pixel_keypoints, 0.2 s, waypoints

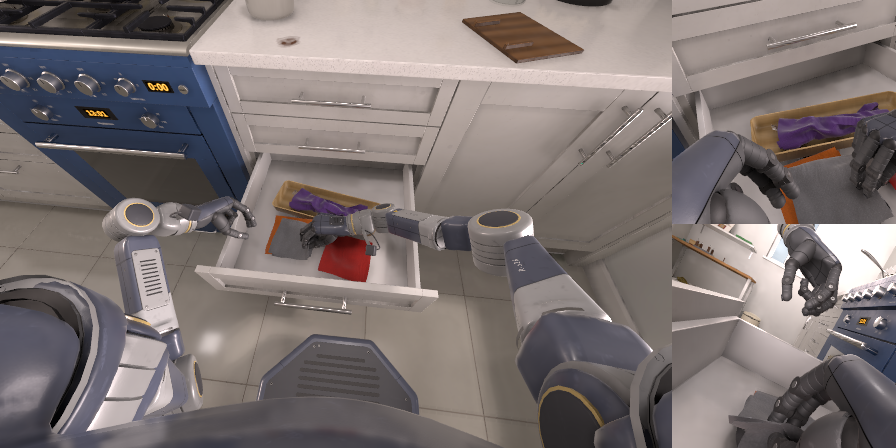R -80 62 755, -59 55 59, -81 -41 -42, 0, tips 16 42 122, 23 58 124, 6 56 123, -10 43 56, -22 42 51. L -225 12 643, 49 55 68, -20 83 -53, 20, tips 15 -29 124, 23 -64 126, 6 -65 125, -10 -40 66, -22 -39 59. Base. Head 6 57. Camera 703, 0 -54 -84

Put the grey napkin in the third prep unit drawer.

R497495504476531503470528503t501509497i499495498m500496498r500500500l501499501 L371462501409514504414498498t500500500i500500499m500500499r500500501l500500501 B500500500
